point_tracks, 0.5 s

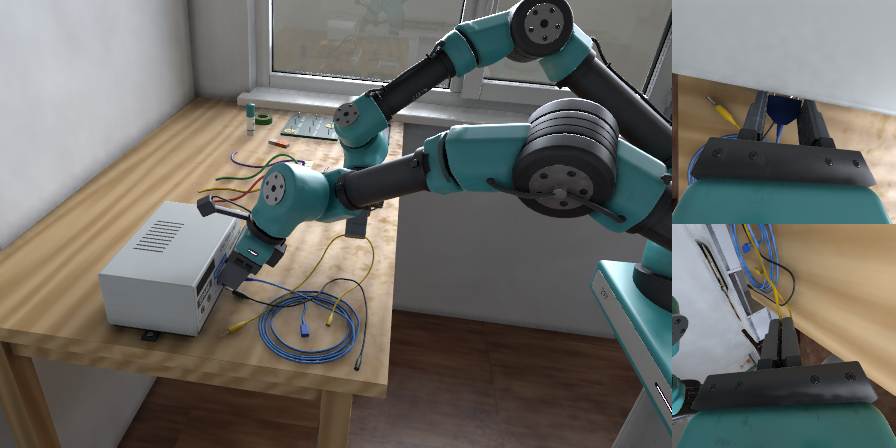R 37 13 972, -11 93 -35, -2 35 94, 2. L -174 80 877, -58 68 45, 9 -49 87, 39. Camera 586, 6 -86 -51
0: (360.6, 173.2, 1.015)
1: (355.0, 227.9, 0.962)
2: (354.3, 231.8, 0.983)
10: (269.5, 221.6, 0.823)
11: (237.5, 260.0, 0.903)
12: (228.3, 279.7, 0.852)

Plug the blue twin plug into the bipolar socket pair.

0: (360.6, 173.2, 1.015)
1: (354.9, 228.0, 0.963)
2: (354.3, 231.6, 0.982)
10: (269.5, 221.6, 0.823)
11: (238.7, 257.6, 0.909)
12: (227.1, 282.4, 0.845)
